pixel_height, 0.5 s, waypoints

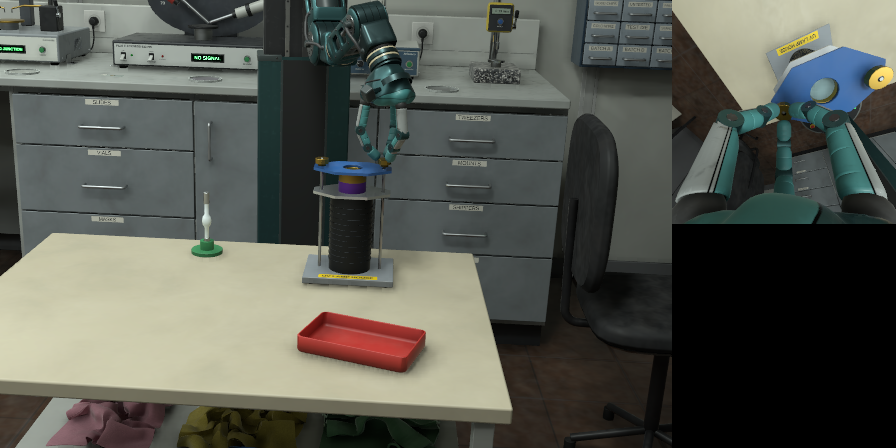R 101 356 1593, 0 100 0, -56 0 83, 14, tips 0 -15 153, 14 8 153, -13 8 152. Base. Camera 602, 1 30 95, 100 -3 0

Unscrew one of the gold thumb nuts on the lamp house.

R384154240500373501499t500500500i500500500m499500501
